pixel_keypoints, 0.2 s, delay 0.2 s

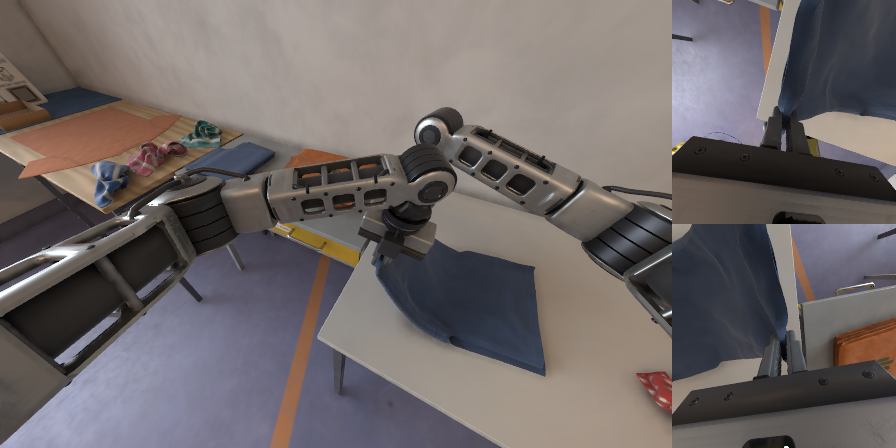R 143 -22 541, -13 64 76, -90 -39 17, 9. L 87 71 452, -12 64 76, 91 38 -18, 8. Base. Head 0 46. Camera 1354, 0 -70 -72

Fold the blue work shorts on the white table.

R581421493564485496556480493 L564490492551556492534545494 B500500500
